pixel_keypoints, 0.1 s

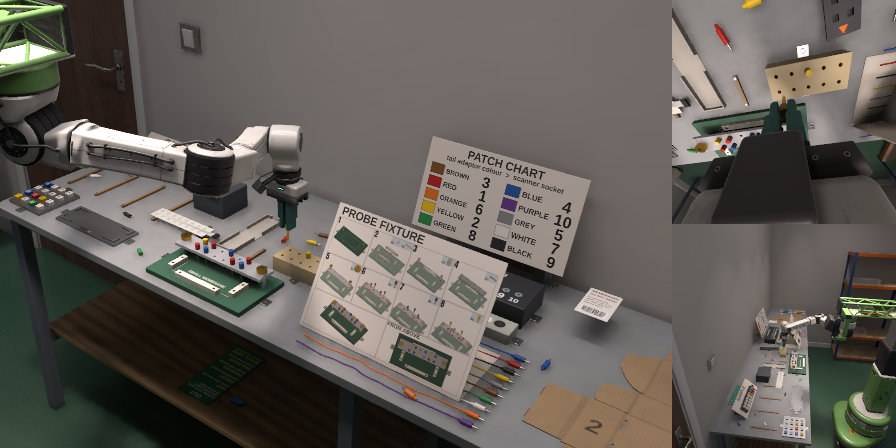R -121 -2 1928, -2 87 49, 81 30 -50, 11. Base. Camera 1079, 3 -87 -49

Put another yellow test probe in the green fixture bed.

R428434494425496493432499496 B500500500
